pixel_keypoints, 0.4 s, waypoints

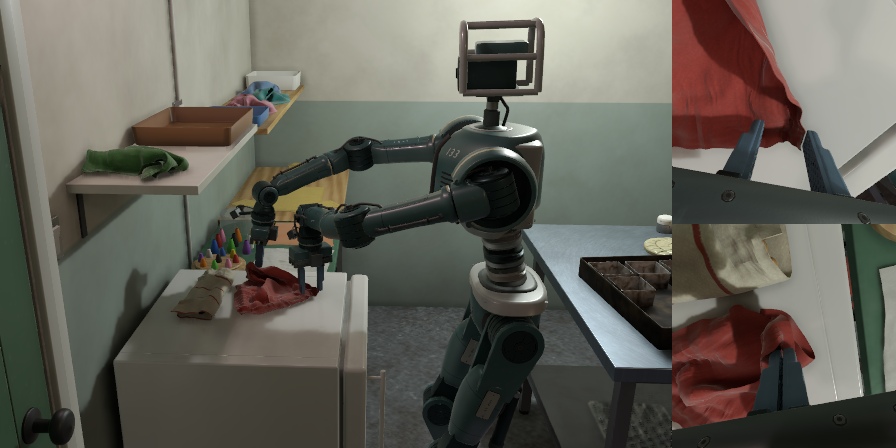R -222 111 1900, -12 94 32, 6 -32 95, 1. L -69 175 1815, 0 95 32, 91 -13 39, 41. Base. Camera 773, 0 -95 -32

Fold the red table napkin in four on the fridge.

R426497500422557502423554498 L474540503484598503464603503 B500500500
